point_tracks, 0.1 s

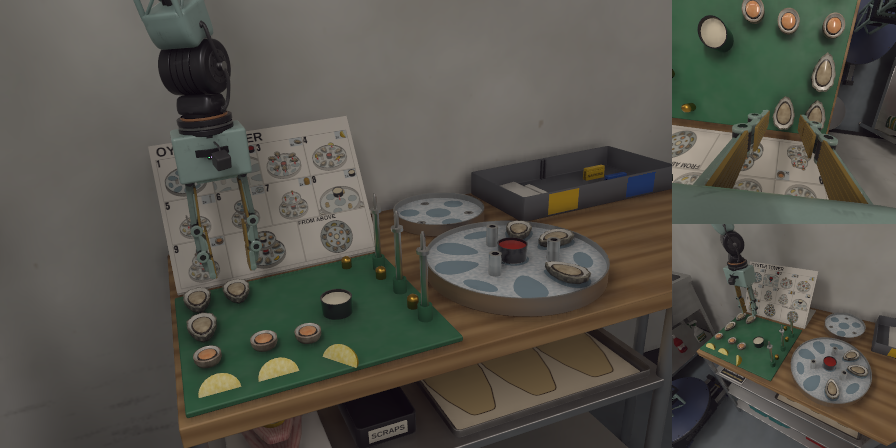R -191 64 995, 9 92 38, -95 20 -25, 59. Base. Camera 505, -9 -92 -38
0: (218.3, 196.2, 0.949)
1: (251.1, 253.7, 1.004)
2: (207.9, 263.0, 0.985)
base: (0.000, 0.000, 0.000)

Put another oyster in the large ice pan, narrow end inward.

0: (218.9, 199.5, 0.952)
1: (251.6, 256.7, 1.007)
2: (208.5, 265.9, 0.987)
